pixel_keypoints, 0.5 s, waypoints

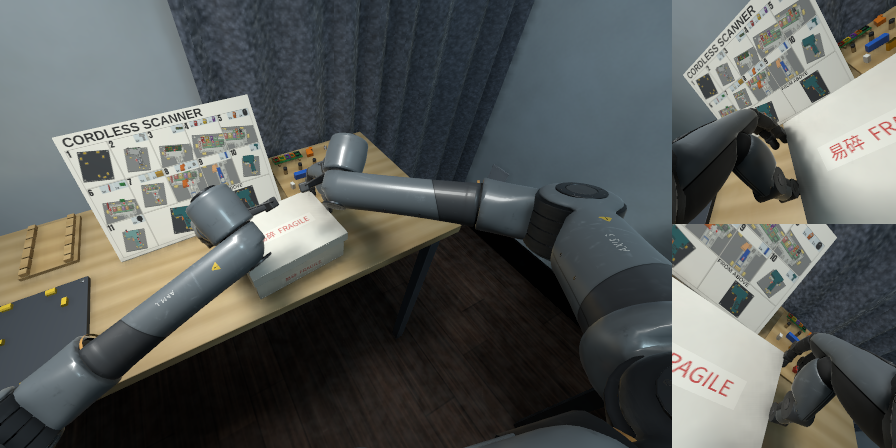R -34 -63 762, 4 65 76, -44 -67 60, 36, tips 15 11 123, 27 83 125, 6 44 74, -13 40 66. L -234 48 655, -1 67 74, 67 55 -50, 57, tips 14 -10 123, 27 -83 125, 6 -84 125, -13 -41 66. Base. Camera 611, 0 -67 -74

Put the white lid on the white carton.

R478399485488470483477447489t501499500i500500500m500500499r500500500 L374463486401541485382508491t503501500i500498500m500500500r500500499 B500500500
